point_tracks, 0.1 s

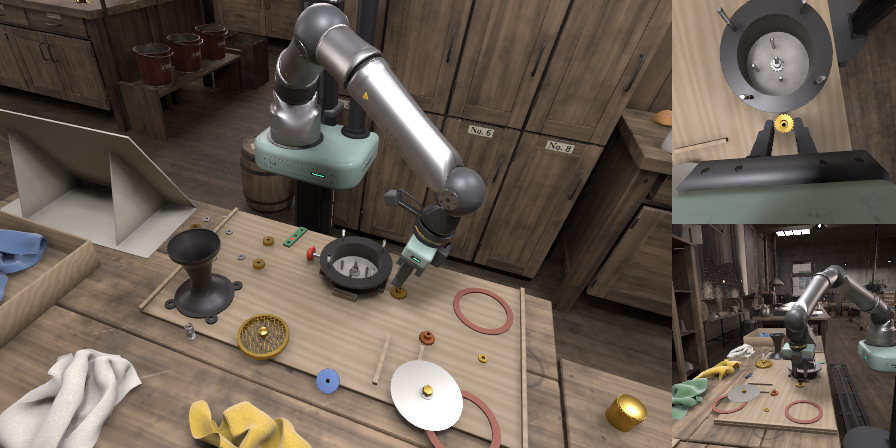R 127 99 771, -29 67 69, 46 -53 71, 28. Camera 610, 6 -78 -62
0: (428.2, 234.0, 0.688)
1: (396.0, 281.9, 0.754)
2: (404.7, 266.5, 0.788)

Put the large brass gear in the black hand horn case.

0: (427.3, 237.4, 0.692)
1: (395.4, 284.8, 0.757)
2: (404.0, 269.3, 0.791)
